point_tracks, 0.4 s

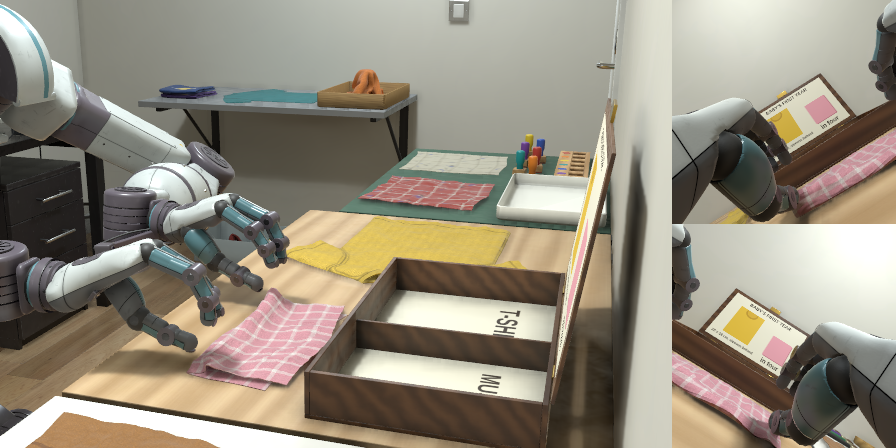R -168 119 989, 78 63 1, 60 -73 -33, 30, tips 21 33 153, 30 83 154, 6 83 154. L -106 62 1179, 72 67 -16, -55 69 47, 30, tips 21 -33 153, 30 -83 154, 6 -83 154. Base. Camera 438, 0 -96 -27
0: (116.8, 258.8, 0.989)
1: (183.5, 336.4, 0.998)
2: (206.2, 307.4, 0.981)
3: (0.021, 0.033, 0.153)
4: (0.030, 0.083, 0.154)
5: (0.006, 0.083, 0.154)
10: (201.7, 210.2, 1.197)
11: (251.7, 278.2, 1.190)
12: (269.2, 255.0, 1.167)
13: (0.021, -0.033, 0.153)
14: (0.030, -0.083, 0.154)
15: (0.006, -0.083, 0.154)
base: (0.000, 0.000, 0.000)

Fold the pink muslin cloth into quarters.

0: (143.0, 241.3, 0.970)
1: (201.3, 325.7, 0.992)
2: (230.1, 299.2, 0.980)
10: (225.7, 193.6, 1.190)
11: (265.6, 268.7, 1.188)
12: (285.8, 249.5, 1.161)
